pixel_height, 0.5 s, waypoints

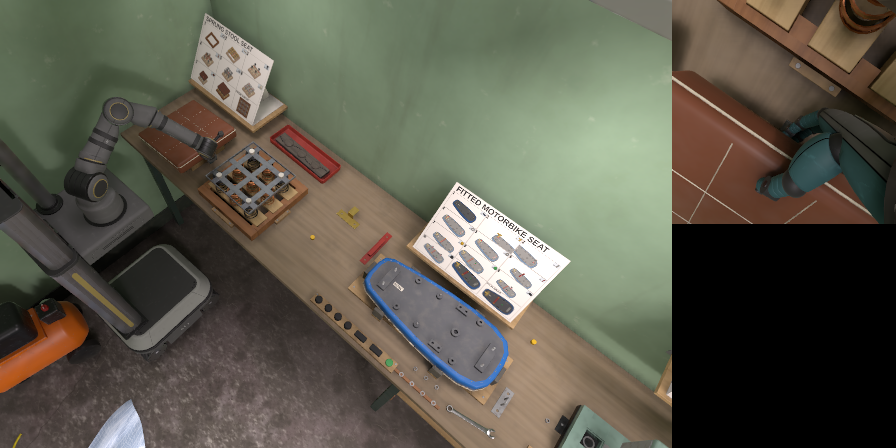R -448 1431 1180, -48 35 80, 26 93 -25, 52, tips 13 10 105, 18 75 106, 3 75 105. Base. Camera 1515, 6 86 50, 100 -7 0

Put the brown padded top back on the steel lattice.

R205146092499500498489t500512498i500493500m500495500 B500500500
